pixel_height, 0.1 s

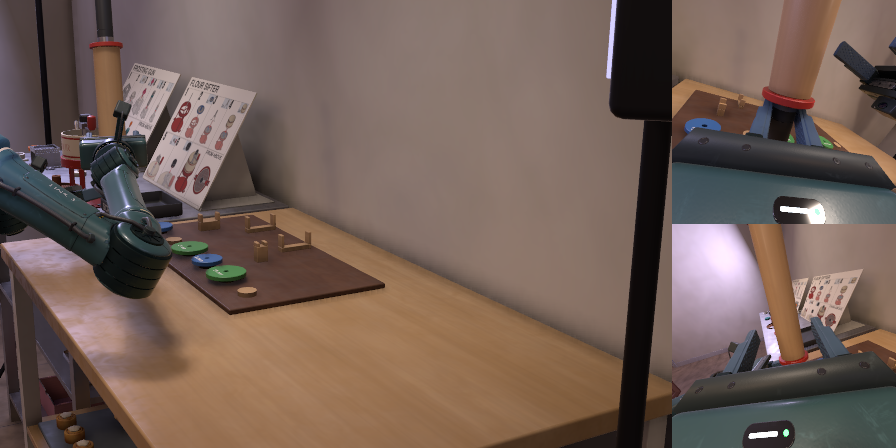R -405 274 1677, -24 -9 97, 97 -2 23, 72. L -414 377 1734, 96 -23 15, 11 -20 -97, 30. Base. Camera 508, 0 25 97, 100 0 0

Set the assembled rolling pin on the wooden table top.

R112137235500500500500 L117186132501500500488 B500500500
